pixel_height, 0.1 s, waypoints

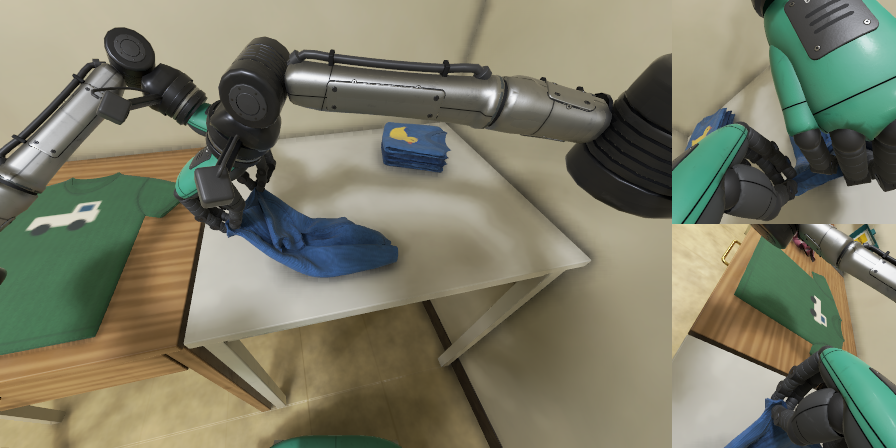R -158 281 260, 6 99 13, -100 5 8, 0, tips 15 43 123, 21 56 126, 4 54 125, -13 50 122, -27 52 109. L -146 286 360, 9 99 -6, -100 9 -2, 0, tips 17 -43 123, 21 -58 126, 5 -53 124, -13 -50 122, -28 -52 110. Base. Head 0 34. Camera 405, 0 74 67, 100 0 0

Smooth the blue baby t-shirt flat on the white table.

R226214141499499501500t501504498i499494498m500499500r500502500l500502500 L251175135501500501500t501483493i499514495m499502498r500499500l500499500 B500500500 E497500
